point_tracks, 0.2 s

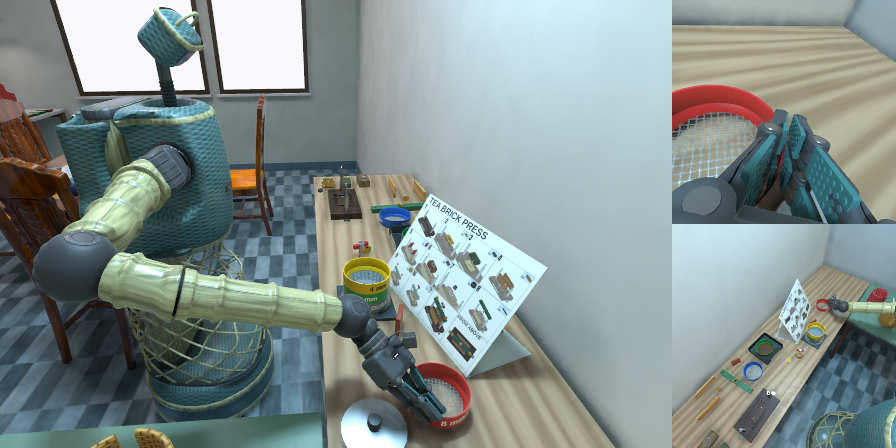R 178 356 688, 65 74 -19, -62 36 -70, 5. Camera 689, -1 -89 -46
0: (385.6, 358.8, 0.711)
1: (431.1, 405.0, 0.697)
2: (425.3, 414.6, 0.679)

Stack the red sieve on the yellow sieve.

0: (381.6, 340.6, 0.710)
1: (426.7, 386.7, 0.696)
2: (422.2, 394.0, 0.682)
